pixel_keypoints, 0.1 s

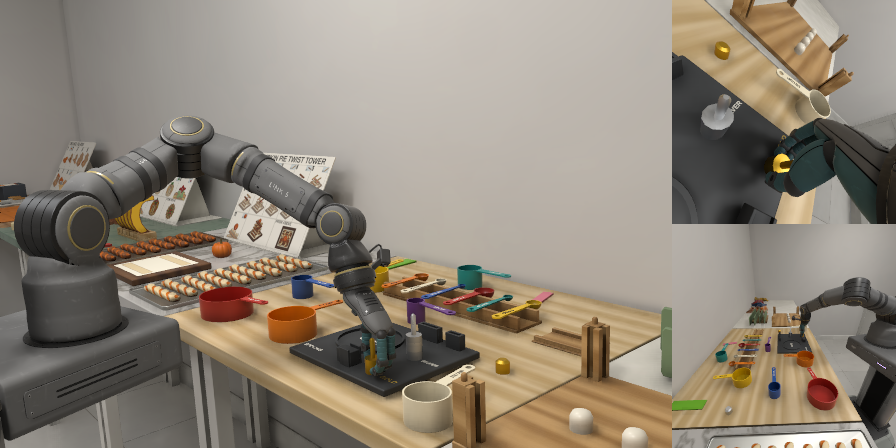R 59 211 1060, -4 92 38, 45 36 -82, 20, tips 12 22 104, 19 54 105, 3 55 105. Base. Camera 444, -6 -98 -19

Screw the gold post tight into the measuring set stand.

R533601498537696495537711504t503512497i499493498m500496499 B500500500
